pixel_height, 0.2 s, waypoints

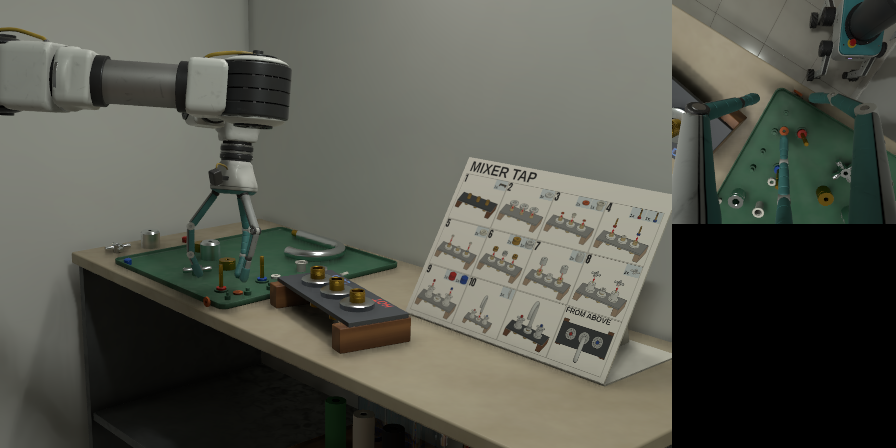R -194 514 1745, -7 97 -22, -66 12 74, 85, tips 0 -49 200, 43 25 200, -42 24 200. Base. Camera 571, 0 24 97, 100 -1 0

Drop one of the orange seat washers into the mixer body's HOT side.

R226272057500500500479t500512498i485491498m515491498 B500500500
